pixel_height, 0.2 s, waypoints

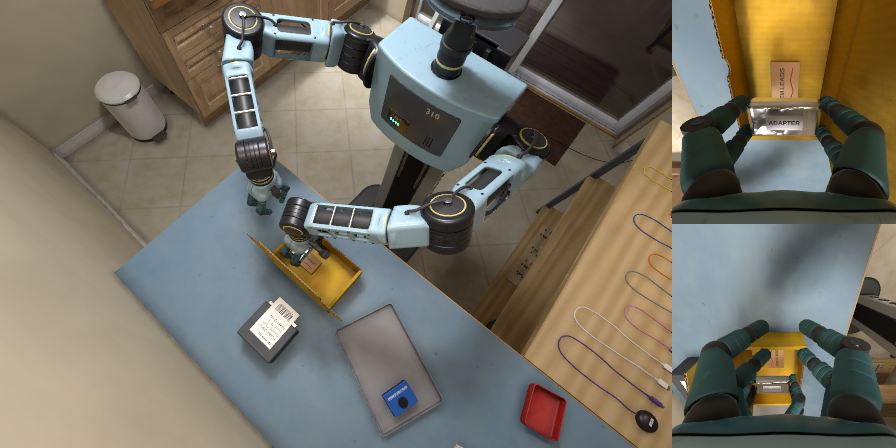R -156 789 388, 0 100 0, 66 0 75, 30, tips 19 -23 131, 19 23 131, -19 24 131, -19 -23 131. L -62 845 271, 0 100 0, -66 0 -75, 71, tips 19 44 131, 19 -43 131, -19 -43 131, -19 44 131. Base. Camera 963, 3 93 38, 100 -3 0

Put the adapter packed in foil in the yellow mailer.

R270200174500500500501t500499500i500500500m500500500r500500500 L303249099500500500485t500490500i500515500m500515500r500484500 B500500500
